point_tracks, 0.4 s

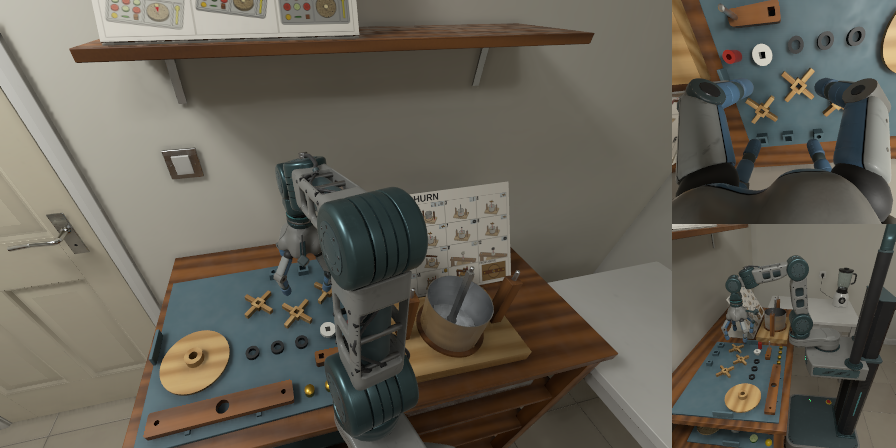R -73 120 732, 0 79 61, -79 -38 49, 110, tips 0 -64 157, 64 0 157, 0 65 158, -64 0 157. Base. Head -13 38. Camera 709, 0 -79 -62
0: (301.5, 234.2, 0.659)
1: (325.5, 284.5, 0.700)
2: (286.4, 260.2, 0.764)
3: (0.000, -0.064, 0.157)
4: (0.064, 0.000, 0.157)
5: (0.000, 0.065, 0.158)
6: (-0.064, 0.000, 0.157)
base: (0.000, 0.000, 0.000)
head: (-0.229, 0.664)

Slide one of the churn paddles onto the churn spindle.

0: (262.8, 245.7, 0.693)
1: (289.7, 290.7, 0.741)
2: (250.8, 270.2, 0.794)
3: (0.000, -0.065, 0.157)
4: (0.065, 0.000, 0.158)
6: (-0.065, 0.000, 0.158)
head: (-0.226, 0.663)
